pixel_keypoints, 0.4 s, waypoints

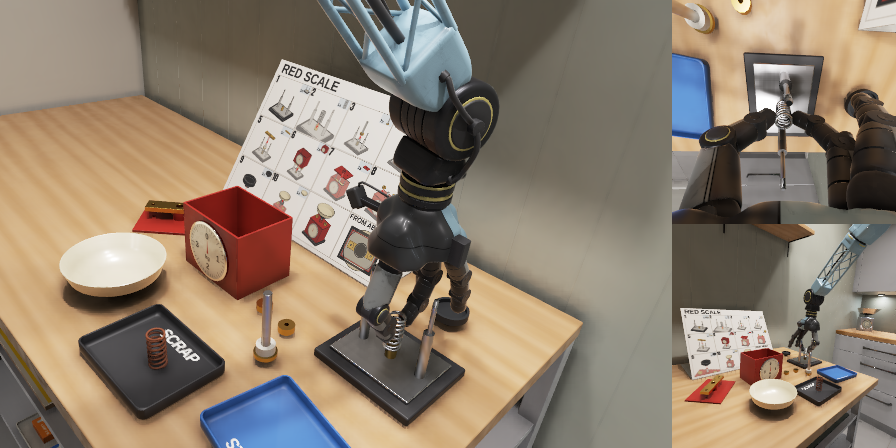R 79 119 686, -10 84 53, 70 -31 64, 19, tips 0 -23 175, 30 96 176, 0 19 177, -30 95 176. Camera 514, 9 -87 -49

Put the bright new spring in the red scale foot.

R575541512553660519565648504t500506498i500500500m500490496r500501500
